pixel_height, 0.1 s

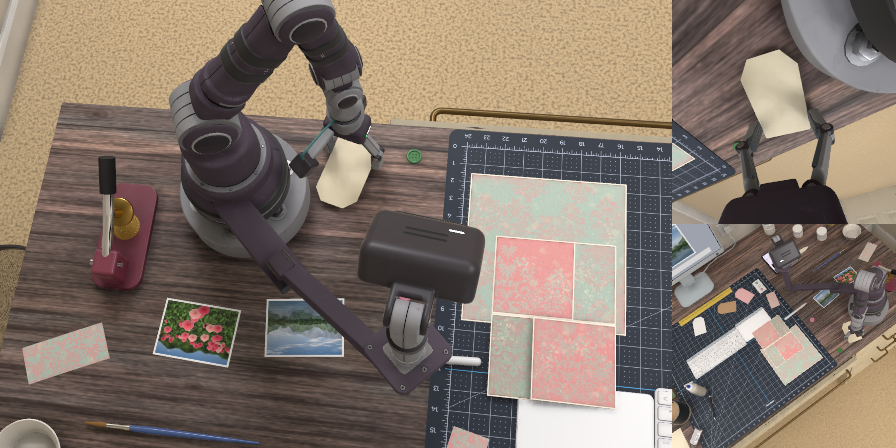R -66 1014 454, 0 100 0, -92 0 39, 59. Camera 1035, -8 94 33, 100 9 0

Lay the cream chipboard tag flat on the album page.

R359148045500487500497
